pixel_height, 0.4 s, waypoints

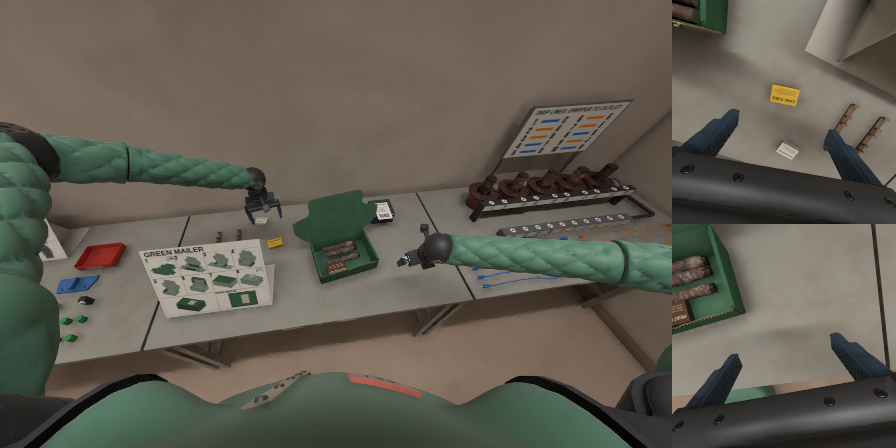R 294 731 432, 0 93 37, 97 -9 24, 110. L -299 730 637, 0 100 -1, -95 0 -31, 106. Base. Head 0 50. Camera 941, 0 77 64, 100 0 0

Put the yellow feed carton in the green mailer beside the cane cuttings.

R414259209 L273237049501499500500 B500500500 E500500
